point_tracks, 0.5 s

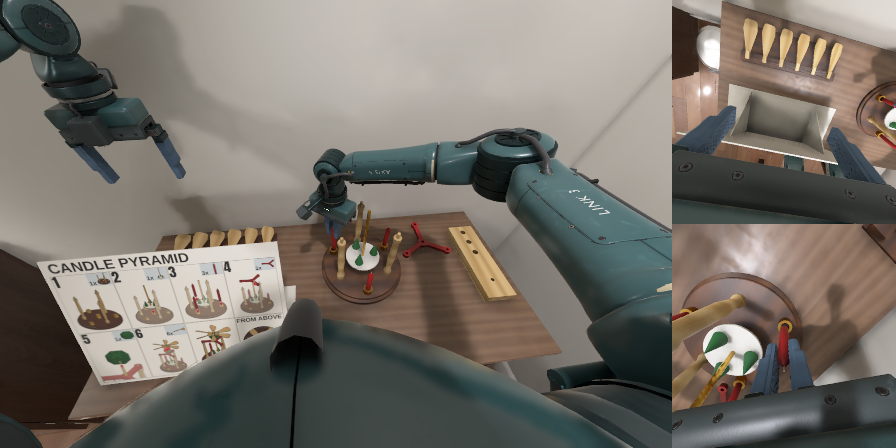R -7 21 624, 1 67 74, -83 -41 38, 13. L -356 -95 417, 0 67 74, 99 -9 8, 110. Base. Head -7 48. Camera 605, 0 -67 -74
0: (331.5, 198.3, 0.535)
1: (337.4, 233.2, 0.618)
2: (327.7, 228.2, 0.631)
10: (92.1, 103.1, 0.328)
11: (180.5, 169.5, 0.422)
12: (106.4, 174.7, 0.412)
base: (0.000, 0.000, 0.000)
head: (-0.122, 0.837)

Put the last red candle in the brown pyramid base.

0: (330.7, 200.2, 0.538)
1: (336.2, 234.4, 0.622)
2: (327.7, 230.0, 0.633)
10: (92.0, 103.1, 0.328)
11: (180.5, 169.6, 0.422)
12: (106.3, 174.8, 0.412)
